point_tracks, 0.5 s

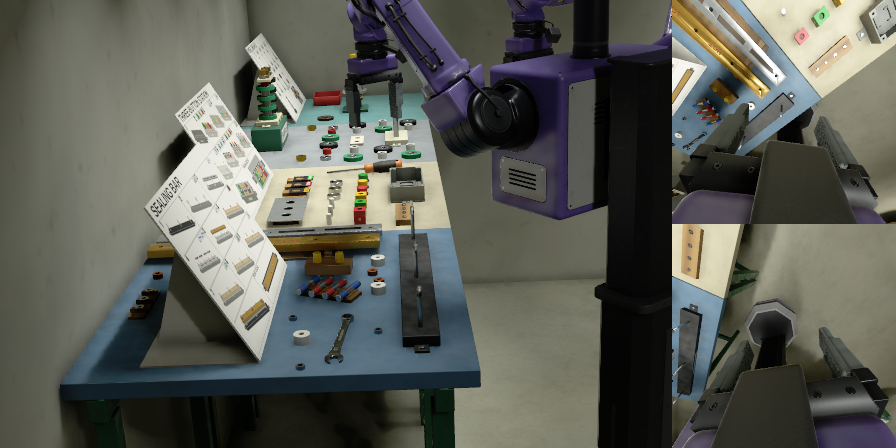R 417 -283 2010, 7 95 31, 83 -22 51, 94. L 82 -221 1911, 7 95 31, 83 -22 51, 94. Base. Camera 655, -6 -95 -31
0: (527.7, 36.1, 1.973)
1: (508.5, 96.3, 1.981)
2: (546.6, 88.3, 2.039)
10: (371.5, 56.7, 1.874)
11: (396.8, 110.8, 1.940)
12: (352.0, 120.0, 1.881)
base: (0.000, 0.000, 0.000)

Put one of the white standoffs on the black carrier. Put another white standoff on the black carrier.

0: (529.6, 35.5, 1.969)
1: (510.1, 95.8, 1.977)
2: (548.2, 87.8, 2.036)
10: (372.8, 55.7, 1.868)
11: (397.9, 109.9, 1.935)
12: (353.0, 119.1, 1.877)
base: (0.002, 0.000, 0.072)
